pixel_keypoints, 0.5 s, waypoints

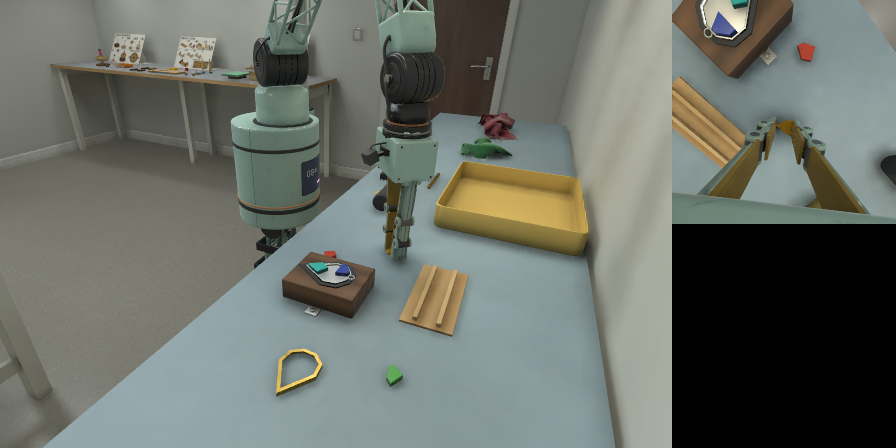R 128 43 867, -2 89 46, -22 -45 87, 31. Camera 462, 2 -89 -46

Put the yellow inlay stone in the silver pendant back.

R562441488560527492554512487
